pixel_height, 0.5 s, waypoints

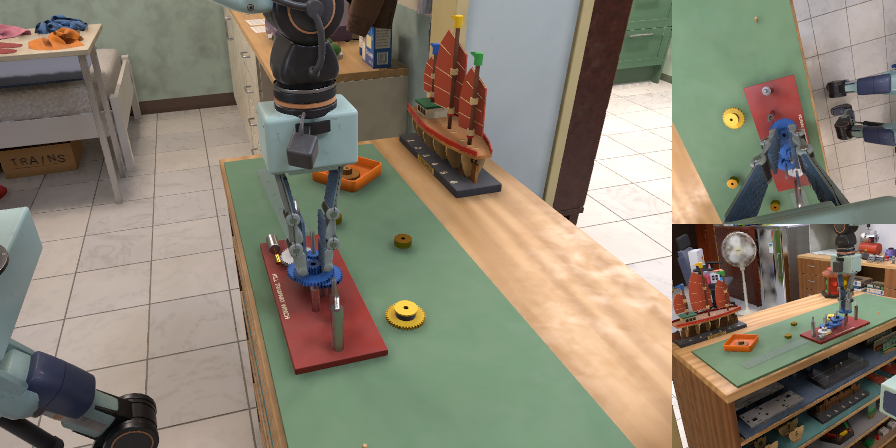R -36 361 538, 0 100 -1, -96 -1 -27, 16. Base. Camera 465, -1 51 86, 100 2 0

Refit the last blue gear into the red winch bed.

R312262091500500500492 B500500500
